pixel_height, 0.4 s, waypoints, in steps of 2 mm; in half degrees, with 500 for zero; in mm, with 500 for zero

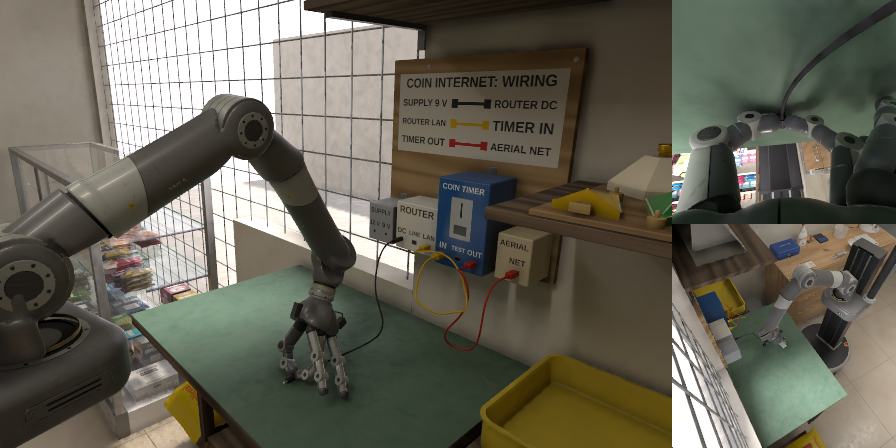R -86 595 879, -29 85 -44, 68 -14 -72, 4, tips 0 -17 158, 30 118 162, 0 11 161, -30 118 162. Camera 1384, 0 27 96, 100 0 0

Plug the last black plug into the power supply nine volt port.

R298362408499498500496t500509494i500487509m500485490r500487509
